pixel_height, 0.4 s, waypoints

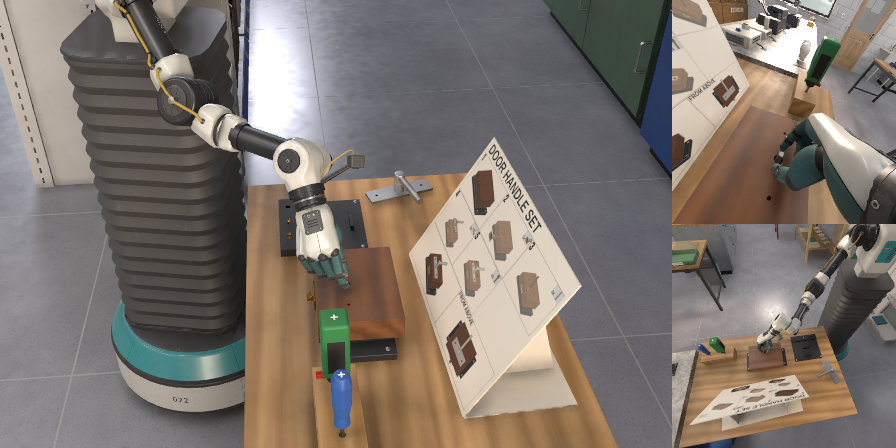R 2 918 1073, 35 94 -4, -1 -3 -100, 12, tips 15 28 124, 15 66 125, 7 44 67, -10 41 60, -21 40 55. Base. Camera 1010, -1 60 80, 100 1 0

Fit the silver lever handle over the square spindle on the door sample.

R343266112500500500501t500500500i500500500m500499506r500500505l500500504 B500500500
